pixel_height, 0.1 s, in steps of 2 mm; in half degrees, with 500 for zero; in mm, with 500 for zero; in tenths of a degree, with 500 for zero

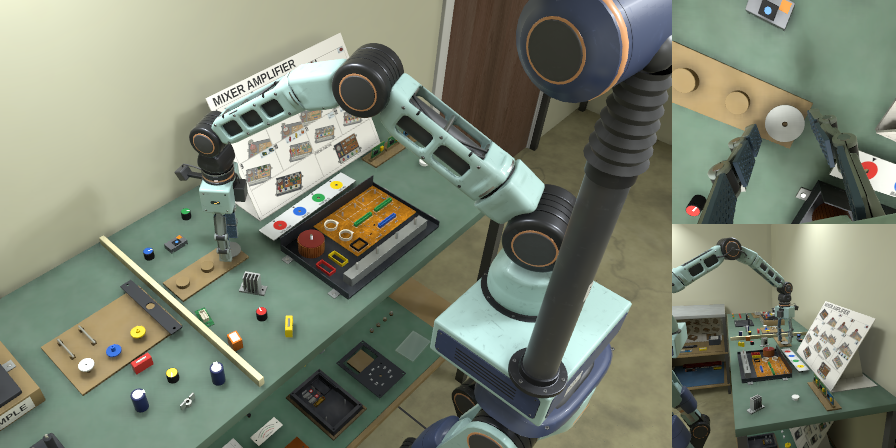R -223 1010 1027, 0 100 0, 8 -1 100, 60. Base. Camera 1904, 0 68 73, 100 -1 0

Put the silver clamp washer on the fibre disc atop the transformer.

R228243443500500500500 B500500500
